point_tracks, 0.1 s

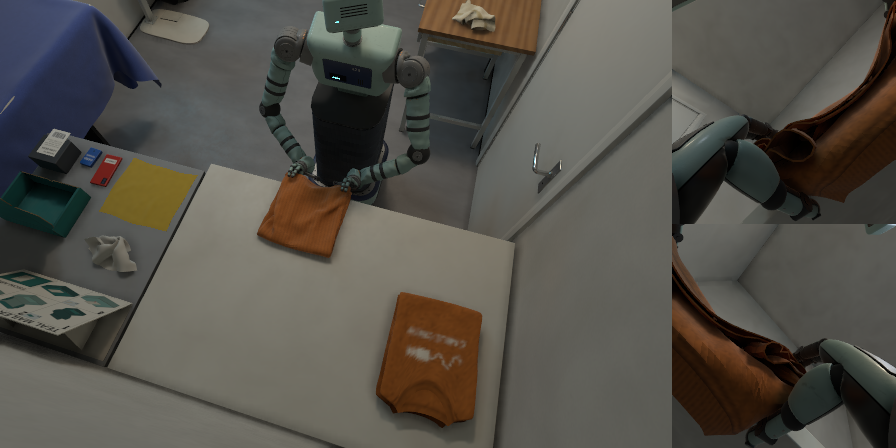R -171 -163 1524, -29 80 -53, 5 -54 -84, 75, tips 13 -5 105, 18 83 105, 4 83 105. L 27 -108 1500, -29 80 -53, -5 54 84, 70, tips 13 2 105, 17 -81 106, 4 -80 105. Base. Camera 1315, 1 -42 -91
0: (301.5, 159.2, 1.587)
1: (291.7, 188.6, 1.564)
2: (290.6, 173.3, 1.484)
3: (0.013, -0.005, 0.105)
4: (0.018, 0.083, 0.105)
5: (0.004, 0.083, 0.105)
10: (350.3, 172.0, 1.564)
11: (341.2, 201.6, 1.538)
12: (342.7, 187.6, 1.463)
13: (0.013, 0.002, 0.105)
14: (0.017, -0.081, 0.106)
15: (0.004, -0.080, 0.105)
base: (0.000, 0.000, 0.000)

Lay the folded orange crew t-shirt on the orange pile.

0: (301.4, 159.2, 1.587)
1: (291.7, 188.6, 1.564)
2: (290.6, 173.3, 1.484)
10: (350.3, 172.0, 1.564)
11: (341.2, 202.0, 1.540)
12: (342.7, 187.2, 1.460)
13: (0.013, 0.004, 0.105)
14: (0.017, -0.083, 0.105)
15: (0.004, -0.083, 0.105)
